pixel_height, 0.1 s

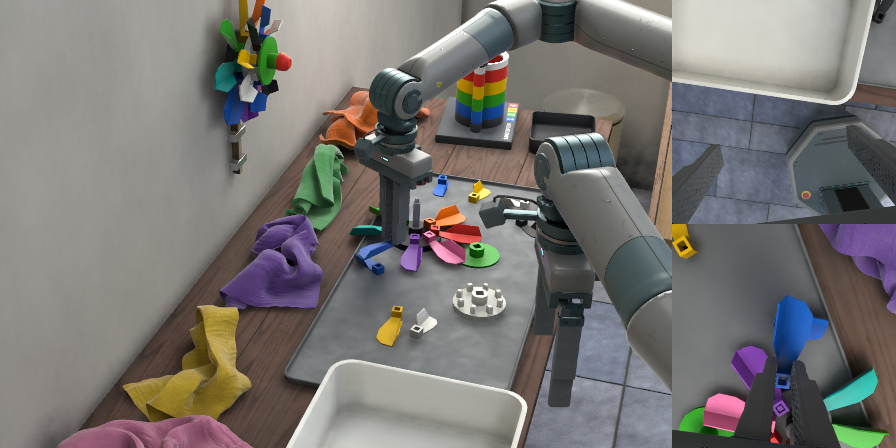R 100 987 1646, 1 100 0, -65 1 76, 15. L 259 820 1074, 0 100 0, 3 0 100, 128. Camera 1048, 0 51 86, 100 0 0

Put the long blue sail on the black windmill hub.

R387227054501503500485 L550359227
